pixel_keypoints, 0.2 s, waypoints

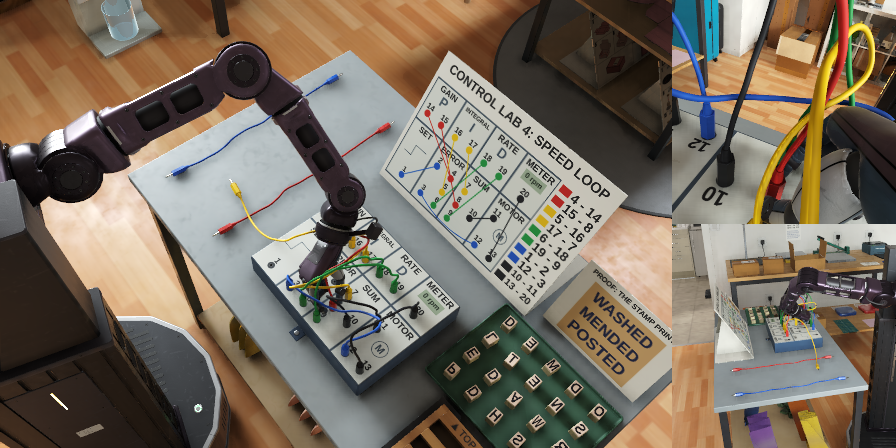R -8 140 1210, 27 81 53, -79 50 -35, 9, tips 14 26 104, 13 57 106, 6 37 55, -8 36 49, -18 35 45. Base. Camera 1170, 1 -53 -85

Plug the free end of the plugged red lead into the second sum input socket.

R475537500502607501487623499t499494501i500501500m500500505r500498505l500499503 B500500500
